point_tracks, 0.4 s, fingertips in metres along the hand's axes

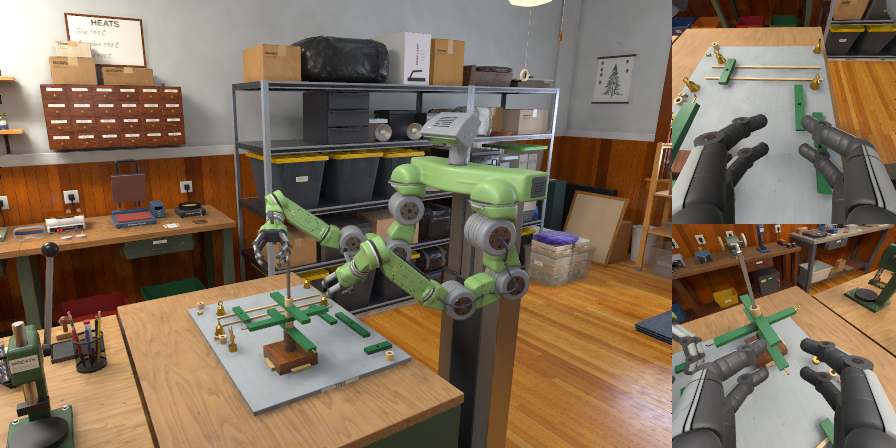R -209 111 1467, 1 74 -67, -100 0 -1, 36, tips 19 -26 146, 18 26 147, -18 27 147, -18 -27 146. L -1 207 1466, -43 50 75, 84 -8 54, 36, tips 18 26 146, 18 -27 147, -18 -26 147, -18 26 147. Base. Camera 749, 0 -97 -25
0: (272.7, 229.7, 1.548)
1: (278.4, 257.8, 1.467)
2: (260.8, 257.9, 1.467)
3 thumb: (0.019, -0.026, 0.146)
4 index: (0.018, 0.026, 0.147)
5 middle: (-0.018, 0.027, 0.147)
6 ring: (-0.018, -0.027, 0.146)
10: (352.2, 272.0, 1.376)
11: (342.2, 286.6, 1.481)
12: (327.4, 289.4, 1.451)
13 thumb: (0.018, 0.026, 0.146)
14 index: (0.018, -0.027, 0.147)
15 middle: (-0.018, -0.026, 0.147)
16 ring: (-0.018, 0.026, 0.147)
base: (0.000, 0.000, 0.000)

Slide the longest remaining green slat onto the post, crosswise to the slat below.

0: (272.8, 229.7, 1.548)
1: (278.4, 257.8, 1.467)
2: (260.9, 257.9, 1.467)
5 middle: (-0.018, 0.027, 0.146)
6 ring: (-0.018, -0.026, 0.146)
10: (361.8, 284.4, 1.448)
11: (354.0, 297.9, 1.554)
12: (339.7, 301.3, 1.526)
14 index: (0.018, -0.026, 0.147)
